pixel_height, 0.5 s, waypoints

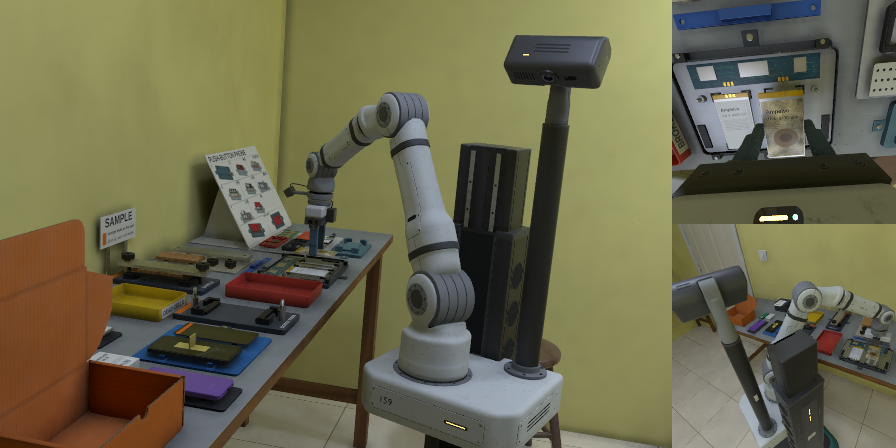R -22 441 1887, 0 100 0, 24 0 97, 58. Base. Camera 502, 1 19 98, 100 -7 0

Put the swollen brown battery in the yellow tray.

R289236106500500500497 B500500500
